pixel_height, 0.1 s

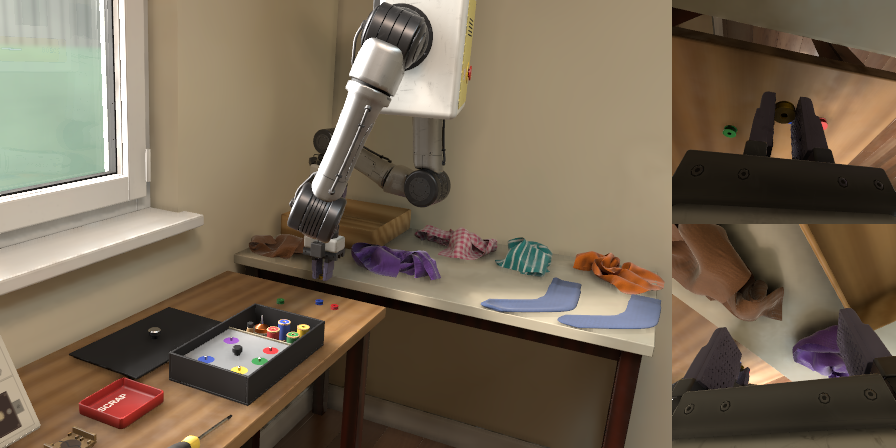R -3 440 1904, -1 100 0, 79 1 61, 94. L -1 575 1632, 0 100 0, 91 0 -42, 19. Base. Camera 638, 2 26 97, 100 -6 0

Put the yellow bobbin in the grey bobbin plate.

R325199197 L318267090500495500481 B500500500
